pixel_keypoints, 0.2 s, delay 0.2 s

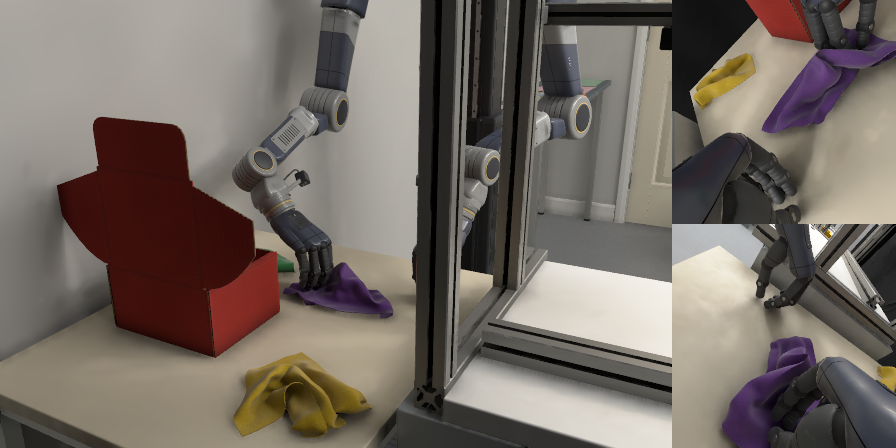R -40 106 1274, 7 95 30, 78 14 -61, 5, tips 15 37 124, 21 57 125, 4 57 125, -13 52 122, -27 54 109. L 175 117 1235, 6 93 37, 71 -30 64, 7, tips 15 -36 124, 21 -58 125, 4 -58 125, -13 -59 122, -28 -61 109. Base. Camera 549, -3 -94 -34

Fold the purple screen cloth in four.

R469479504472569501484572498t500500500i500501500m500500500r500500500l500500500 L587494494593581496582590493t500500500i500500500m500500500l500499500 B500500500
